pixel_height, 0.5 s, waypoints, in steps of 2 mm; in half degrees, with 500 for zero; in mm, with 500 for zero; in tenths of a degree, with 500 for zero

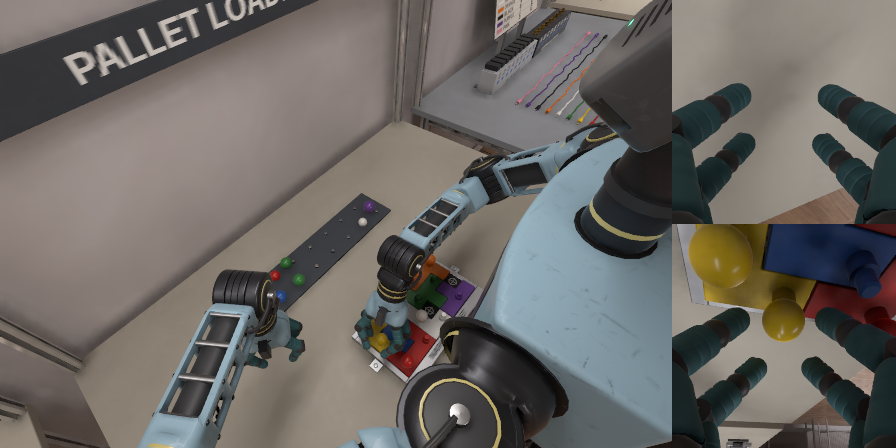R 34 733 282, -20 91 -37, 88 0 -48, 39, tips 19 -28 131, 19 27 131, -19 20 131, -19 -20 131. L -165 642 238, 0 100 0, 98 0 20, 40, tips 18 28 131, 19 -28 131, -19 -28 131, -19 28 131. Base. Camera 1651, -6 76 65, 100 8 0

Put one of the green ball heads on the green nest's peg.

R371329479500502500501t500500500i500501500m500507500r500493500 L276349505t500500500i500500500m500500500r500501500 B500500500
